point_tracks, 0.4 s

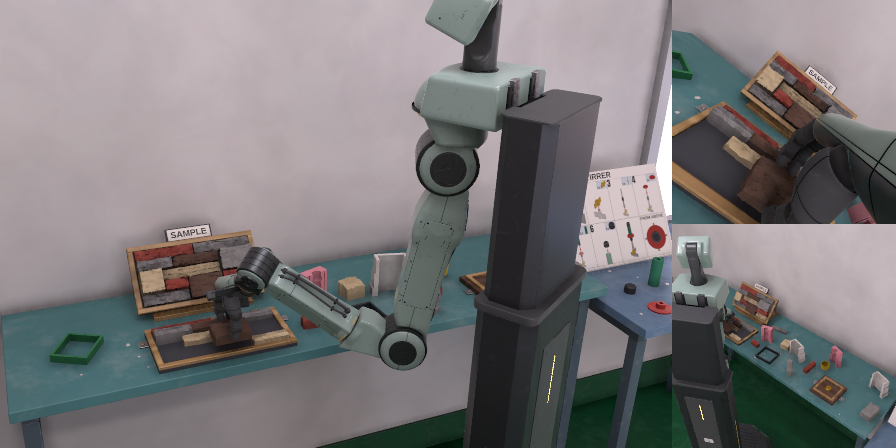R -247 230 1818, -8 86 51, -41 -49 77, 51, tips 20 19 149, 31 89 150, 8 89 150, -14 52 67. Base. Camera 1802, 2 -92 -39
0: (229.1, 279.5, 1.757)
1: (233.3, 331.2, 1.790)
2: (224.0, 313.2, 1.845)
3: (0.020, 0.019, 0.149)
4: (0.031, 0.089, 0.150)
5: (0.008, 0.089, 0.150)
6: (-0.014, 0.052, 0.067)
base: (0.000, 0.000, 0.000)

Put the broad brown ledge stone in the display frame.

0: (227.5, 278.3, 1.767)
1: (232.1, 329.2, 1.799)
2: (224.7, 316.4, 1.844)
3: (0.021, 0.043, 0.144)
4: (0.030, 0.078, 0.148)
5: (0.008, 0.078, 0.146)
6: (-0.014, 0.051, 0.068)
